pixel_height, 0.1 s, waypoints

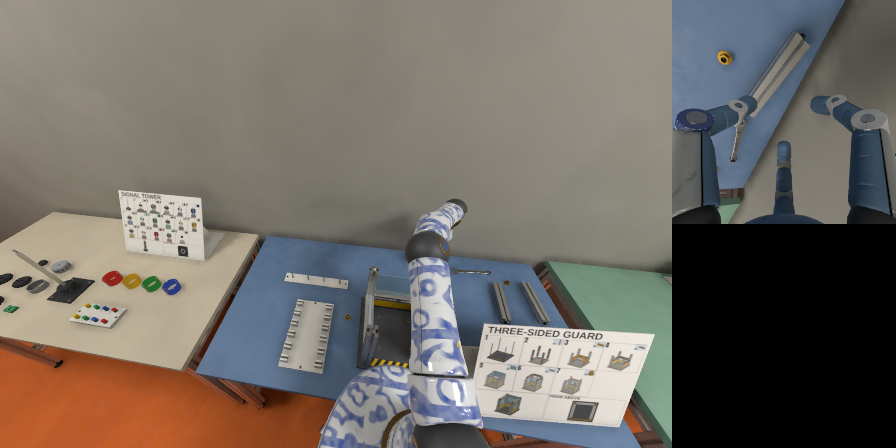R 416 714 655, 6 97 25, 24 -26 94, 65, tips 0 -40 147, 35 20 146, -35 20 147. Base. Camera 854, 0 67 74, 100 0 0

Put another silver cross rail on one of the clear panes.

R427253072504516499499t500500500i500500500m500500500 B500500500
